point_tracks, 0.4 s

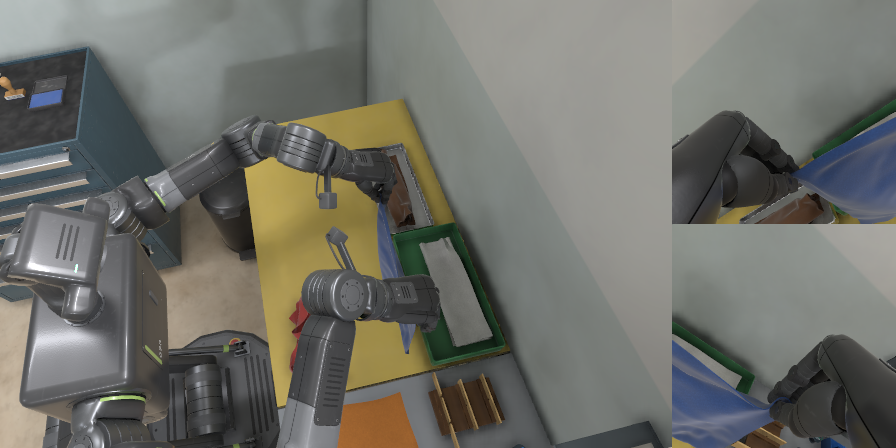R 139 144 760, 23 47 85, 95 -30 -9, 0, tips 14 40 125, 22 50 126, 3 48 125, -12 47 122, -28 49 109. L 90 -54 881, 23 47 85, -95 30 10, 0, tips 14 -43 125, 22 -52 126, 4 -50 126, -13 -47 122, -28 -49 109. Base. Camera 1037, -6 -51 -86
0: (408.9, 281.2, 0.657)
1: (409.0, 307.4, 0.761)
2: (420.1, 304.2, 0.759)
3: (0.014, 0.040, 0.125)
4: (0.022, 0.050, 0.126)
5: (0.003, 0.048, 0.125)
6: (-0.012, 0.047, 0.122)
7: (-0.028, 0.049, 0.109)
10: (369.6, 161.1, 0.779)
11: (374.7, 197.6, 0.882)
12: (384.2, 194.6, 0.880)
13: (0.014, -0.043, 0.125)
14: (0.022, -0.052, 0.126)
15: (0.004, -0.050, 0.126)
16: (-0.013, -0.047, 0.122)
17: (-0.028, -0.049, 0.109)
base: (0.000, 0.000, 0.000)

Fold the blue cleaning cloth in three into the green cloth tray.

0: (422.5, 281.1, 0.671)
1: (420.8, 306.8, 0.774)
2: (431.8, 303.7, 0.772)
3: (0.017, 0.057, 0.119)
4: (0.020, 0.040, 0.122)
5: (0.004, 0.044, 0.123)
6: (-0.012, 0.048, 0.122)
7: (-0.028, 0.050, 0.109)
10: (381.3, 163.6, 0.793)
11: (384.9, 199.3, 0.896)
12: (394.5, 196.3, 0.894)
13: (0.017, -0.061, 0.119)
14: (0.020, -0.039, 0.121)
15: (0.004, -0.045, 0.123)
17: (-0.027, -0.049, 0.109)
